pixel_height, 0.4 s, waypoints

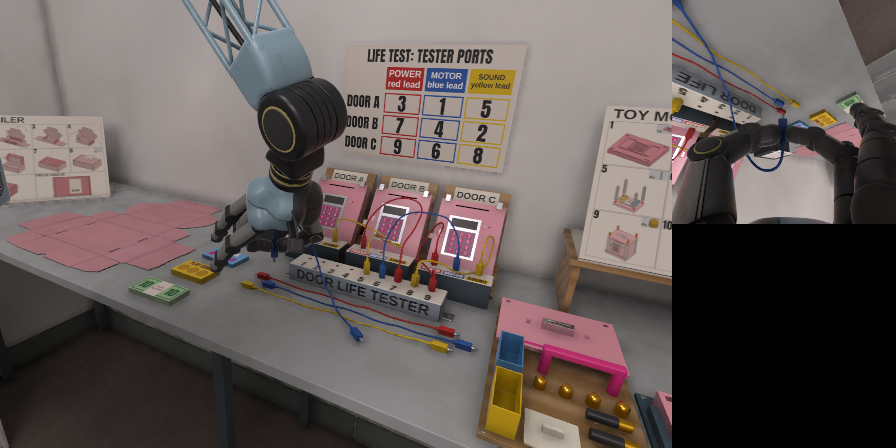R -97 270 613, -21 84 50, -96 -7 -28, 5, tips 0 -16 158, 30 95 176, 0 12 160, -30 95 176. Base. Camera 402, 2 34 94, 100 -5 0

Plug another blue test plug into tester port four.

R340229140523464509495t500516490i500499500m500476485r500499500 B500500500
